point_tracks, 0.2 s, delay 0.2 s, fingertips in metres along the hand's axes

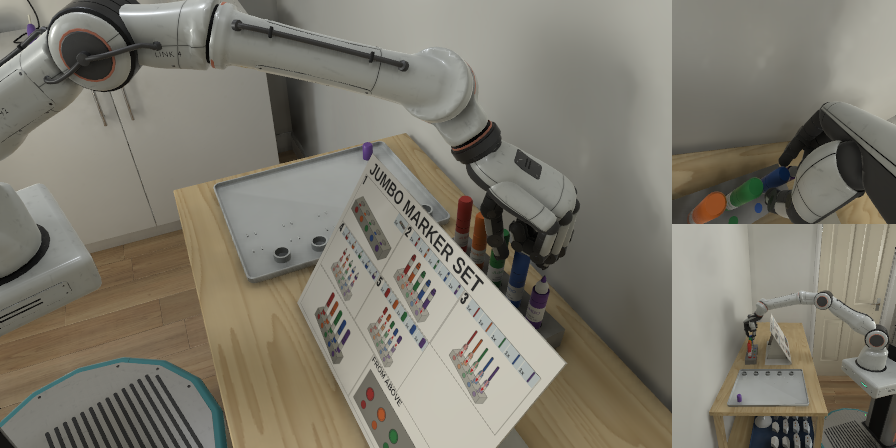R 276 43 810, 7 77 63, 92 19 -34, 20, tips 21 38 176, 21 96 178, 9 62 103, -14 57 94, -31 55 84. Base. Camera 715, -6 -77 -64
0: (534.8, 185.7, 0.734)
1: (507.8, 249.1, 0.816)
2: (536.0, 254.8, 0.803)
3 thumb: (0.021, 0.038, 0.176)
4 index: (0.021, 0.096, 0.178)
5 middle: (0.009, 0.062, 0.103)
6 ring: (-0.014, 0.057, 0.094)
7 little: (-0.031, 0.055, 0.084)
base: (0.000, 0.000, 0.000)

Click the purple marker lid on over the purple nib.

0: (534.4, 161.4, 0.720)
1: (506.8, 228.5, 0.802)
2: (535.6, 233.7, 0.789)
3 thumb: (0.021, 0.037, 0.176)
4 index: (0.021, 0.095, 0.178)
5 middle: (0.009, 0.062, 0.105)
6 ring: (-0.014, 0.057, 0.093)
7 little: (-0.030, 0.055, 0.084)
